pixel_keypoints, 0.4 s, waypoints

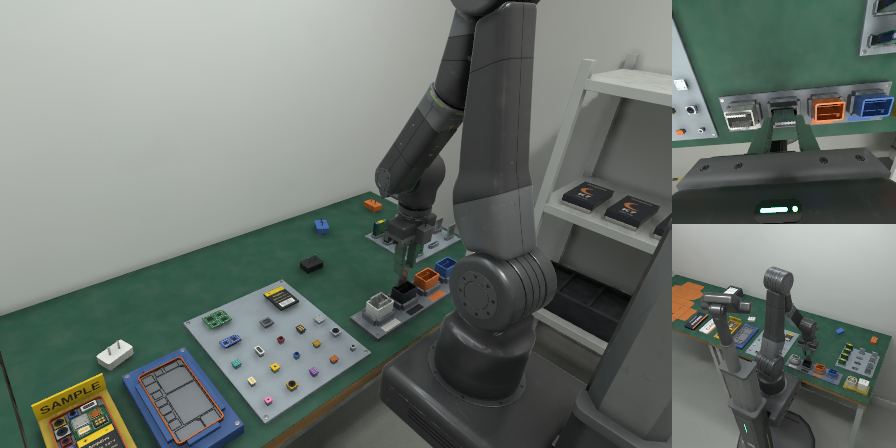R 153 91 961, -6 87 48, 75 -28 60, 32. Base. Camera 643, 6 -87 -48

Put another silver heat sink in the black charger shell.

R573503512563574521569570501
